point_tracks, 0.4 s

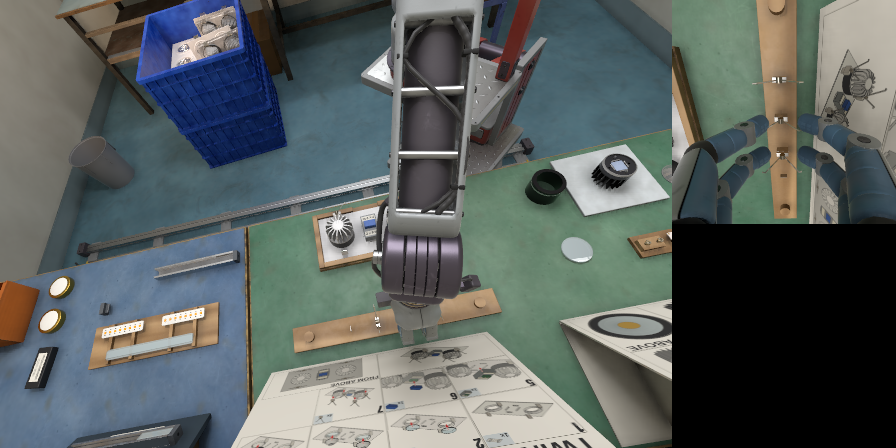R 130 154 549, 17 46 87, 15 86 -48, 27, tips 18 -22 146, 18 22 146, -18 21 146, -18 -22 147. Base. Camera 655, -17 -46 -87
0: (412.4, 292.2, 0.445)
1: (405.4, 297.3, 0.561)
2: (412.6, 324.2, 0.538)
3: (0.018, -0.022, 0.146)
4: (0.018, 0.022, 0.146)
5: (-0.018, 0.021, 0.146)
6: (-0.018, -0.022, 0.147)
base: (0.000, 0.000, 0.000)

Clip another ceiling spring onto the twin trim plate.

0: (408.1, 296.2, 0.480)
1: (402.7, 300.0, 0.596)
2: (408.6, 325.7, 0.573)
